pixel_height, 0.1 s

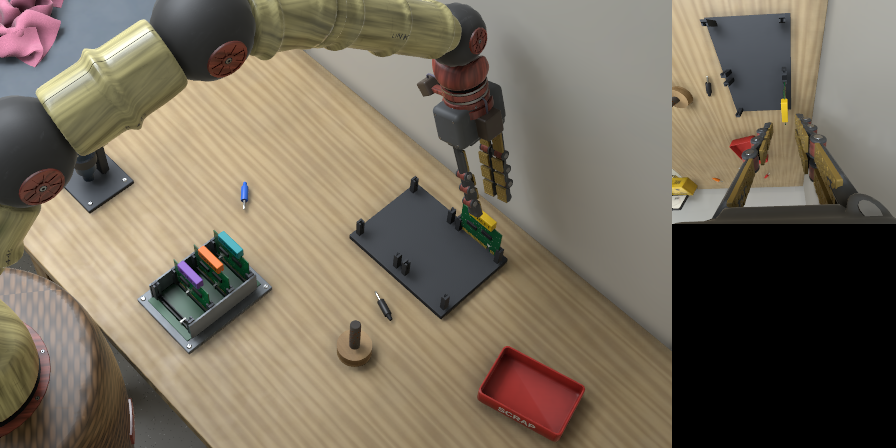R 233 1338 942, 24 94 -26, 73 1 68, 36. Camera 1483, 1 83 55, 100 -1 0

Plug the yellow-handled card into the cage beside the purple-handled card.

R486196137500500499500
